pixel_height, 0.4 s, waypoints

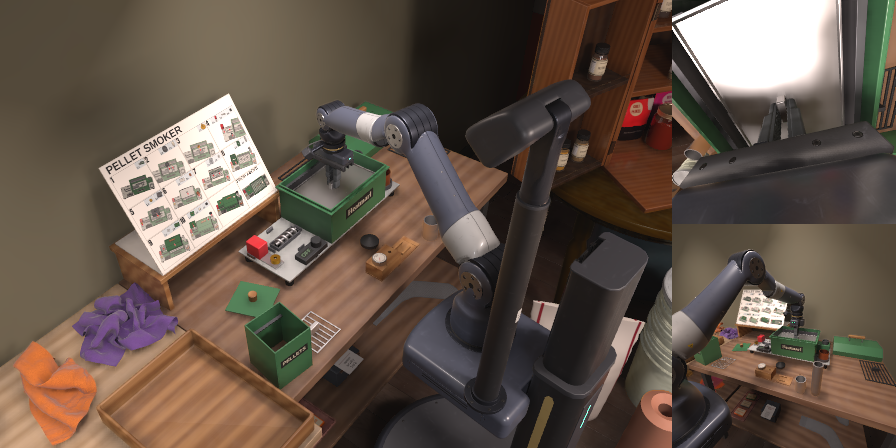R -22 1147 1474, 0 100 0, -79 0 61, 12. Base. Camera 1278, -1 66 75, 100 1 0

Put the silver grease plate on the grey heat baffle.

R333181130500500500515 B500500500
